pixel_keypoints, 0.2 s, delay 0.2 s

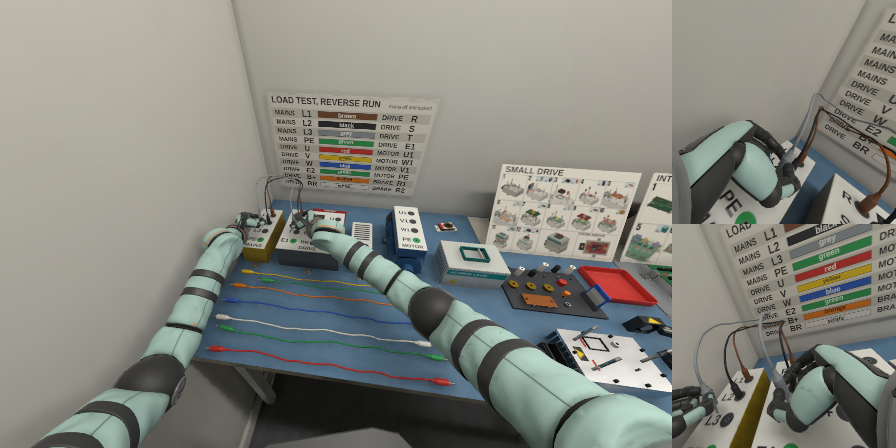R -138 -7 724, -83 17 53, 34 -60 73, 2, tips 15 28 90, 15 49 91, 6 38 53. L -241 -18 739, 62 -13 77, 75 39 -53, 1, tips 15 -29 90, 15 -48 92, 5 -38 53. Base. Head -7 36. Camera 602, 1 -75 -66

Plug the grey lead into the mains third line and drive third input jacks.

R486485500456497505457493495t500507496i502492495m500500499 L391497499427491503426490496t501492496i502509495m500499499
